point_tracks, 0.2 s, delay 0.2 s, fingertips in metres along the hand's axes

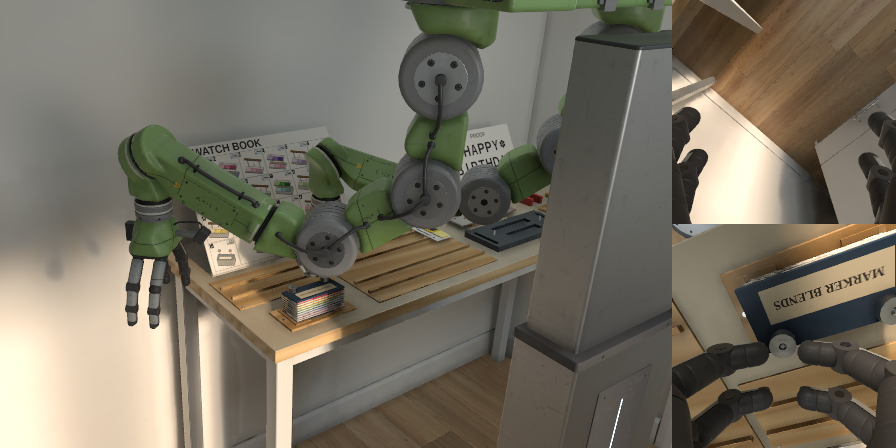R -31 102 1427, -6 89 45, -94 10 -33, 19, tips 18 -17 131, 18 17 131, -18 17 130, -18 -17 130. L -298 124 1135, -4 92 39, -15 38 -91, 126, tips 18 72 147, 18 -72 147, -18 -71 147, -18 71 147. Base. Camera 711, 4 -92 -39
0: (323.5, 220.3, 1.373)
1: (328.9, 269.6, 1.433)
2: (311.7, 271.8, 1.420)
3 thumb: (0.018, -0.017, 0.131)
4 index: (0.018, 0.017, 0.131)
5 middle: (-0.018, 0.017, 0.130)
6 ring: (-0.018, -0.017, 0.130)
10: (154.8, 231.4, 1.089)
11: (141.8, 318.2, 1.069)
12: (175.1, 276.5, 1.202)
13 thumb: (0.018, 0.072, 0.147)
14 index: (0.018, -0.072, 0.147)
15 middle: (-0.018, -0.071, 0.147)
16 ring: (-0.018, 0.071, 0.147)
base: (0.000, 0.000, 0.000)

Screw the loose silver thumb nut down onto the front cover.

0: (320.9, 221.1, 1.367)
1: (319.0, 269.0, 1.433)
2: (311.7, 276.4, 1.400)
4 index: (0.018, 0.017, 0.130)
5 middle: (-0.018, 0.017, 0.131)
10: (154.8, 231.4, 1.089)
11: (141.8, 318.2, 1.069)
12: (175.1, 276.7, 1.202)
